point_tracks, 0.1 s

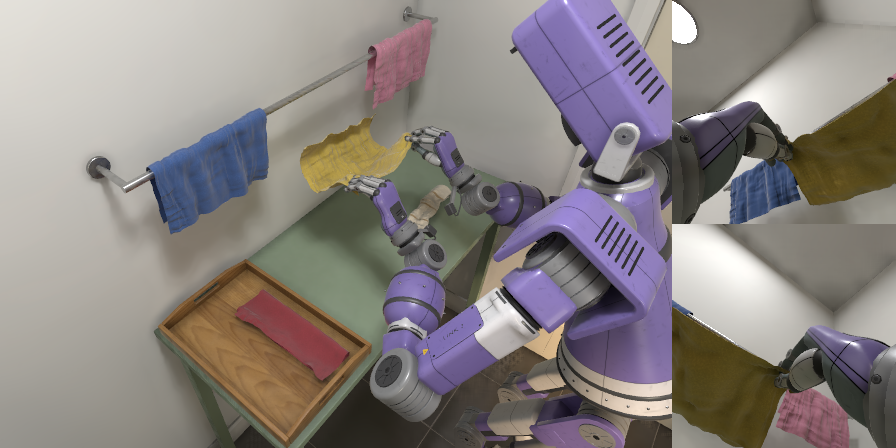R 187 -208 1138, -77 -39 50, -4 -75 -66, 0, tips 16 40 125, 22 52 126, 4 48 126, -12 47 122. L 44 -88 1012, -77 -39 50, 4 75 66, 0, tips 16 -45 125, 22 -55 127, 3 -48 126, -12 -47 122. Base. Camera 972, -2 -74 -68
0: (454.0, 154.5, 1.077)
1: (410.1, 142.6, 1.144)
2: (410.6, 135.5, 1.131)
3: (0.016, 0.040, 0.125)
4: (0.022, 0.052, 0.126)
5: (0.004, 0.048, 0.126)
6: (-0.012, 0.047, 0.122)
10: (401.1, 203.3, 0.952)
11: (355.2, 186.7, 1.018)
12: (355.1, 179.3, 1.005)
13: (0.016, -0.045, 0.125)
14: (0.022, -0.055, 0.127)
15: (0.003, -0.048, 0.126)
16: (-0.012, -0.047, 0.122)
base: (0.000, 0.000, 0.000)

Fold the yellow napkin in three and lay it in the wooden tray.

0: (453.2, 154.3, 1.079)
1: (409.4, 142.5, 1.146)
2: (409.9, 135.4, 1.133)
3: (0.016, 0.058, 0.119)
4: (0.020, 0.041, 0.122)
5: (0.005, 0.042, 0.123)
6: (-0.012, 0.048, 0.122)
10: (400.1, 202.8, 0.953)
11: (354.4, 186.4, 1.020)
12: (354.2, 179.1, 1.007)
13: (0.017, -0.063, 0.119)
14: (0.020, -0.043, 0.122)
15: (0.005, -0.043, 0.123)
base: (-0.037, 0.000, 0.008)
